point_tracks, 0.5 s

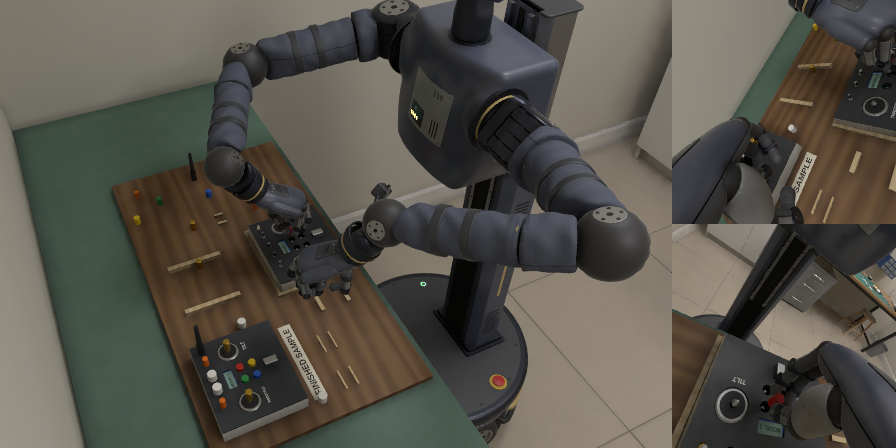R -92 9 1349, 5 71 70, 98 -17 11, 2, tips 14 39 124, 24 59 126, 6 52 124, -10 42 56, -22 42 51. L -26 116 1148, -1 72 69, 98 13 -12, 15, tips 17 -25 106, 17 -68 108, 6 -44 74, -10 -40 66, -21 -39 60. Base. Camera 1018, 1 -72 -69
0: (283.6, 182.5, 1.265)
1: (284.3, 228.2, 1.348)
2: (295.0, 226.3, 1.350)
3: (0.014, 0.039, 0.124)
4: (0.024, 0.059, 0.126)
5: (0.006, 0.052, 0.124)
6: (-0.010, 0.042, 0.056)
7: (-0.022, 0.042, 0.051)
10: (319.4, 241.1, 1.065)
11: (330.0, 291.3, 1.146)
12: (309.9, 288.5, 1.150)
13: (0.017, -0.025, 0.106)
14: (0.017, -0.068, 0.108)
15: (0.006, -0.044, 0.074)
16: (-0.010, -0.040, 0.066)
17: (-0.021, -0.039, 0.060)
base: (0.000, 0.000, 0.000)

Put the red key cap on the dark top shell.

0: (267.6, 187.0, 1.280)
1: (283.3, 232.5, 1.357)
2: (292.5, 229.2, 1.356)
3: (0.016, 0.048, 0.121)
4: (0.022, 0.050, 0.123)
5: (0.006, 0.051, 0.124)
7: (-0.021, 0.042, 0.051)
10: (319.2, 241.0, 1.065)
11: (329.7, 291.2, 1.146)
12: (309.8, 288.4, 1.150)
14: (0.017, -0.067, 0.108)
